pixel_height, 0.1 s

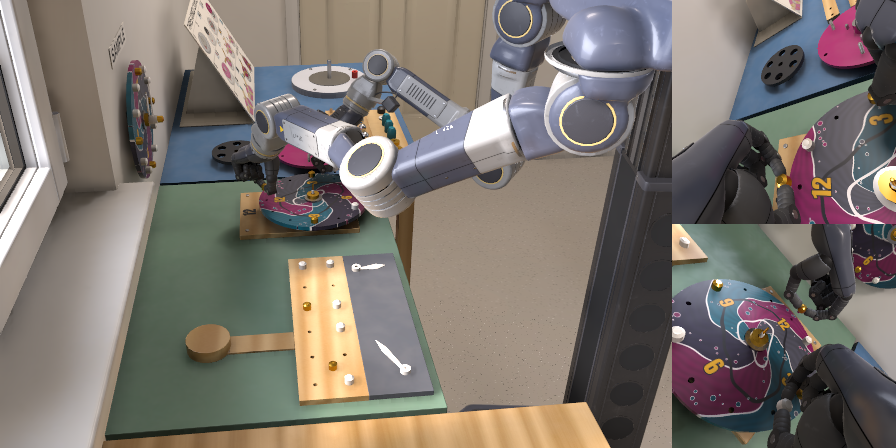R -9 716 1380, 0 100 0, -92 0 -40, 2, tips 18 34 106, 19 59 108, 6 45 63, -10 42 56, -22 41 51. L -150 714 1290, 0 100 0, 53 0 -85, 3, tips 18 -34 106, 18 -59 107, 6 -46 63, -10 -43 56, -22 -41 51. Base. Camera 760, 0 52 85, 100 1 0

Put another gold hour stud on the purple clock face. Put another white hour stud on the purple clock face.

R332172040500500500498t501505498i501494497m500500500r500500500l501499501 L264193041500500500497t501496498i501505498m500500500r500500500l500500500 B500500500
